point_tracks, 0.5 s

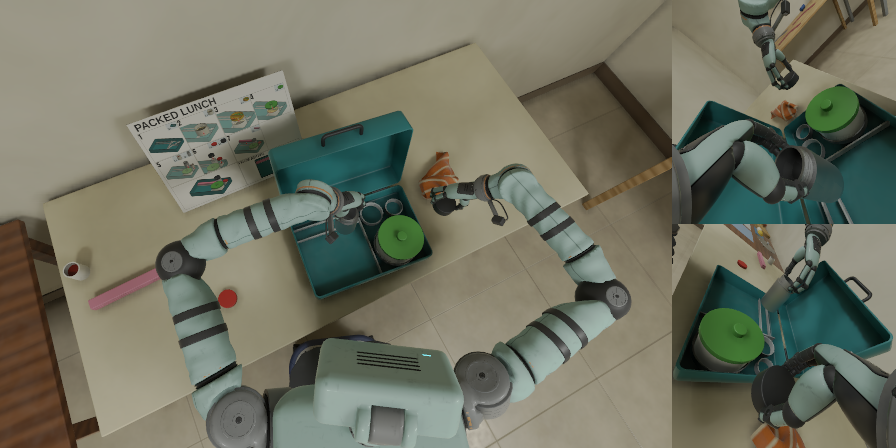R 302 -55 965, -5 32 95, -94 -32 6, 53, tips 13 9 105, 17 75 107, 3 74 106. L 32 -30 908, -5 32 95, -84 50 -21, 43, tips 13 -11 104, 18 -66 105, 3 -66 105. Base. Camera 1823, 5 -32 -95
0: (462.6, 184.2, 0.851)
1: (458.3, 207.2, 0.962)
2: (432.7, 198.8, 0.967)
3: (0.013, 0.009, 0.105)
4: (0.017, 0.075, 0.107)
5: (0.003, 0.074, 0.106)
10: (352.0, 192.8, 0.795)
11: (337.2, 217.4, 0.902)
12: (357.5, 205.5, 0.915)
13: (0.013, -0.011, 0.104)
14: (0.018, -0.066, 0.105)
15: (0.003, -0.066, 0.105)
base: (0.000, 0.000, 0.000)

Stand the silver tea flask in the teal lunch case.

0: (462.6, 184.3, 0.851)
1: (455.7, 206.4, 0.963)
2: (435.4, 199.7, 0.966)
3: (0.016, 0.040, 0.098)
4: (0.016, 0.061, 0.107)
5: (0.005, 0.055, 0.102)
10: (386.0, 174.7, 0.836)
11: (369.9, 197.6, 0.945)
12: (385.4, 190.6, 0.954)
13: (0.016, -0.046, 0.094)
14: (0.017, -0.045, 0.100)
15: (0.004, -0.053, 0.102)
